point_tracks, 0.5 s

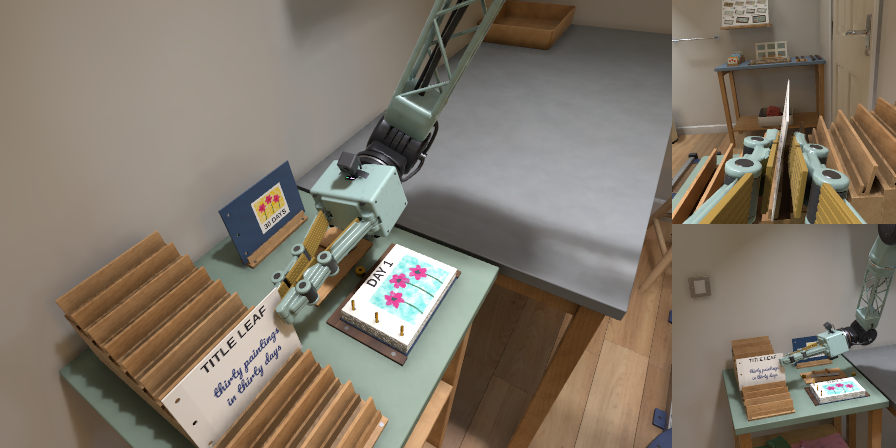R -68 104 558, -52 72 -46, -78 -17 60, 12. Base. Camera 574, -7 -75 -66
0: (330.9, 234.6, 0.613)
1: (292.7, 303.8, 0.548)
2: (275.8, 297.0, 0.567)
base: (0.000, 0.000, 0.000)

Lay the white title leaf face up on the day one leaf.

0: (331.4, 235.0, 0.612)
1: (289.8, 303.0, 0.551)
2: (279.2, 298.7, 0.563)
